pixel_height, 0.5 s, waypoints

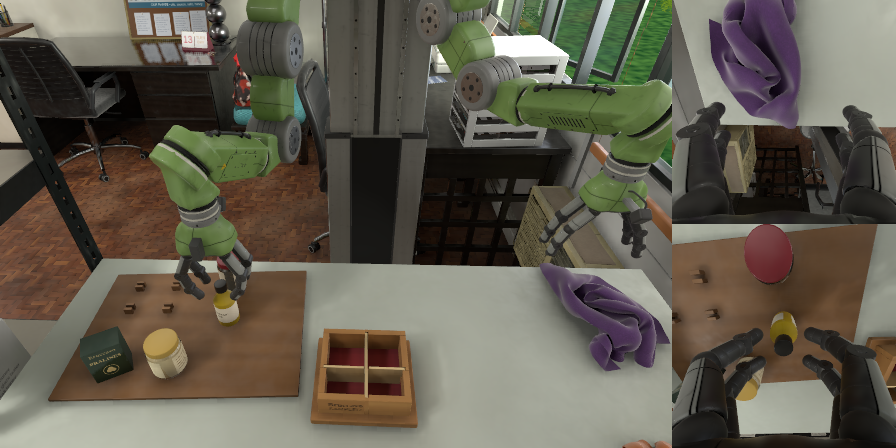R -219 539 523, 0 100 -2, 100 0 -5, 45, tips 19 -30 147, 18 31 146, -18 30 147, -18 -31 147. L 455 512 587, 0 100 0, -100 0 6, 126, tips 18 74 147, 18 -74 147, -18 -74 147, -18 74 147. Base. Camera 645, -1 61 79, 100 2 0

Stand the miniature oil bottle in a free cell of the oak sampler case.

R220287097502500499500t500501500i500500500m500501500r500500500 L589243133 B500500500
